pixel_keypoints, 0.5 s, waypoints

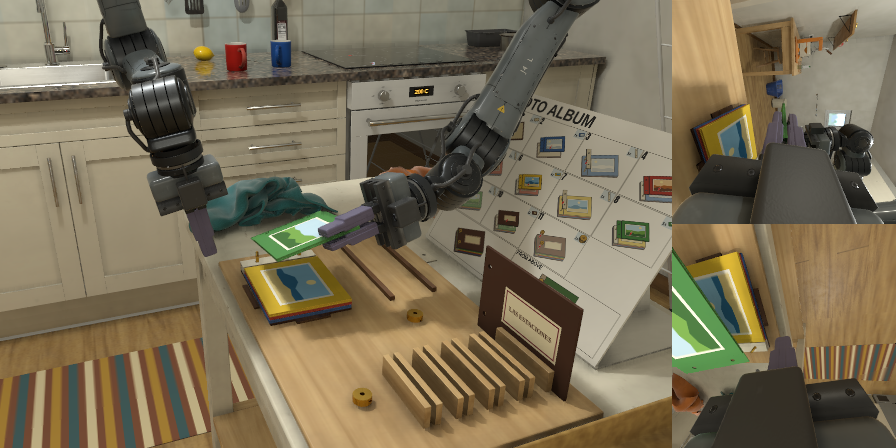R -186 30 880, 19 87 45, -91 33 -25, 0. L -5 17 810, -84 37 -39, -29 -92 -26, 9. Base. Camera 1283, 1 -92 -40

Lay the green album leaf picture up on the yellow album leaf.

R346417500 L558515527484532522486554517 B500500500
